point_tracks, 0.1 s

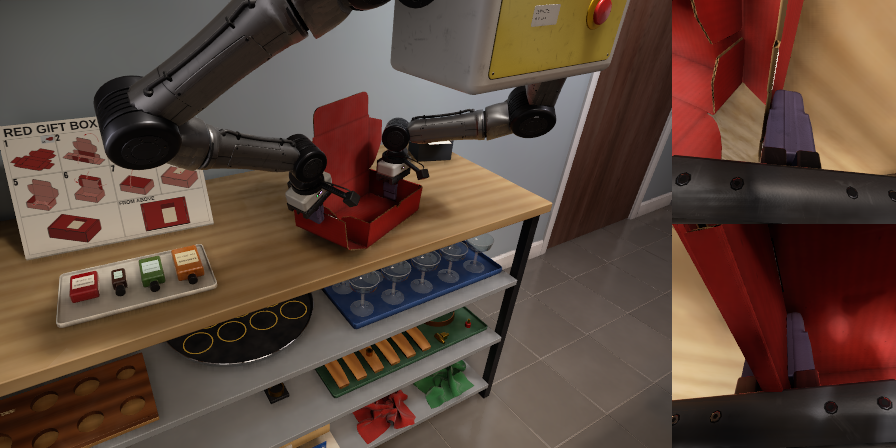R 158 -88 1304, -1 85 52, -62 40 -67, 9. L -47 -20 1030, 10 62 78, -59 66 -46, 0. Base. Camera 622, 2 -86 -52
0: (394.3, 152.3, 1.241)
1: (393.7, 190.0, 1.314)
2: (388.1, 193.7, 1.294)
10: (305.7, 176.5, 0.937)
11: (311.0, 217.1, 1.025)
12: (316.5, 211.3, 1.035)
base: (0.000, 0.000, 0.000)

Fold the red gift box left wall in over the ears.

0: (394.2, 154.2, 1.240)
1: (393.2, 192.1, 1.312)
2: (388.1, 195.5, 1.293)
10: (308.1, 173.0, 0.943)
11: (306.7, 221.3, 1.018)
12: (323.2, 204.7, 1.047)
